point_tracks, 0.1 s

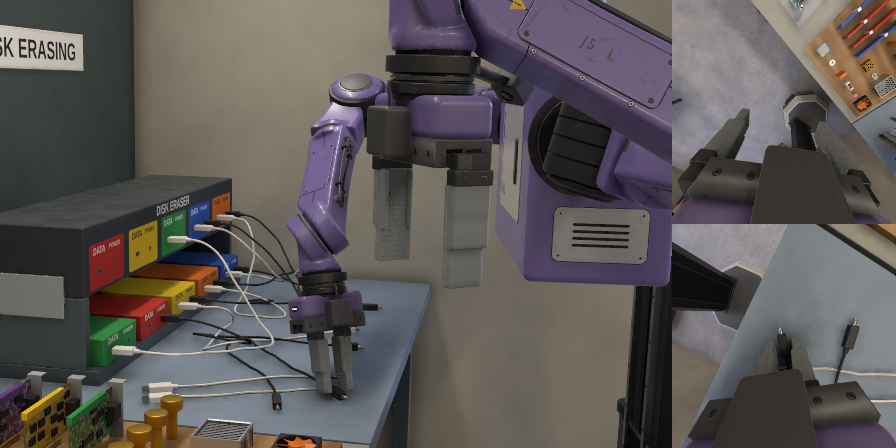R -2 220 1247, 11 99 -8, -87 6 -49, 23. L 68 25 687, -2 99 16, -42 -15 89, 94. Base. Camera 1292, 2 -99 -16
0: (323.6, 295.5, 1.257)
1: (346.7, 379.4, 1.257)
2: (319.9, 383.9, 1.236)
10: (430.3, 97.7, 0.668)
11: (388.7, 243.0, 0.738)
12: (464.9, 270.8, 0.636)
base: (0.000, 0.000, 0.000)

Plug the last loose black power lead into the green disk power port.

0: (323.9, 296.6, 1.257)
1: (346.6, 380.6, 1.257)
2: (319.8, 385.0, 1.236)
10: (430.6, 97.6, 0.669)
11: (388.9, 242.8, 0.739)
12: (465.2, 270.7, 0.637)
